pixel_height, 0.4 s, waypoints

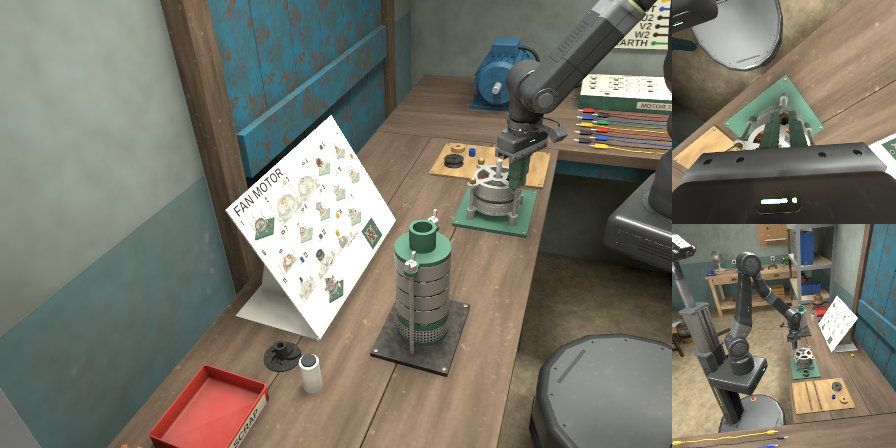R 350 602 1012, 0 100 0, -83 0 -56, 13. Base. Camera 726, -5 56 83, 100 9 0

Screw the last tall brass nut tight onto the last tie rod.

R516181122500594500488 B500500500
